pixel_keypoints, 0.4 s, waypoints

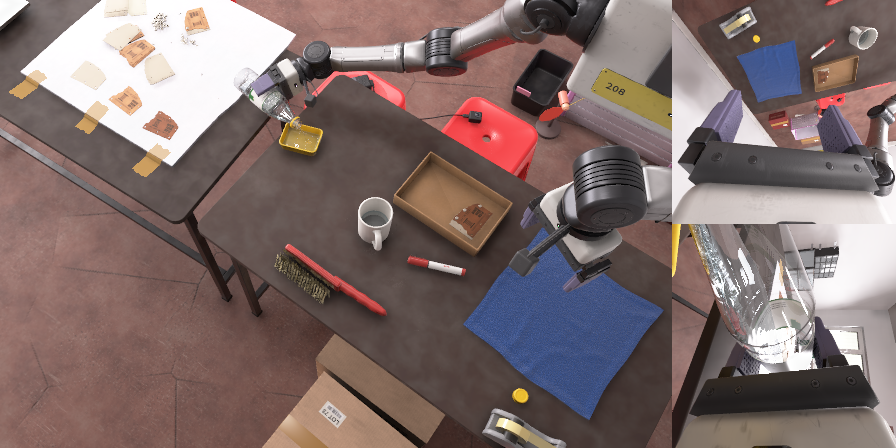R -190 -331 1582, -85 53 -4, -13 -28 -95, 60. L 303 34 849, -1 43 90, -43 -82 38, 94. Camera 1359, 0 -43 -90

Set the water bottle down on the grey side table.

R463269501432322500420297509 L751477500
